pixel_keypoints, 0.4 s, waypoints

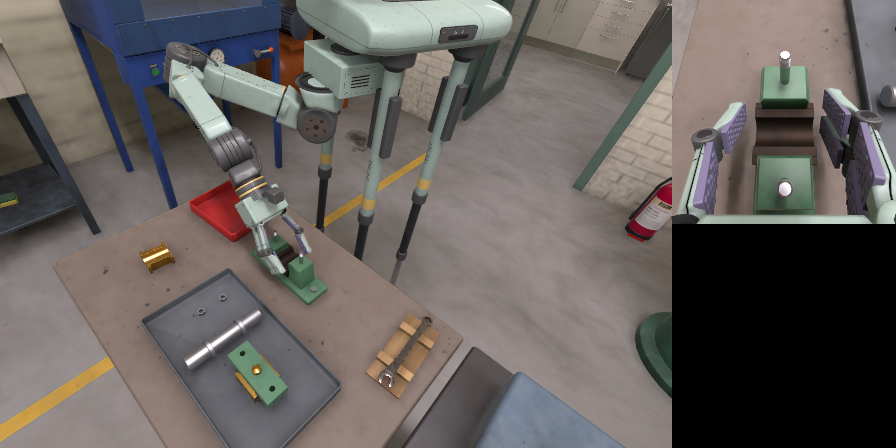R -94 68 734, 47 87 15, -68 46 -56, 68. Base. Camera 620, 8 -72 -69

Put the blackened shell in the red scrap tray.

R426472500465535491443558510 B500500500
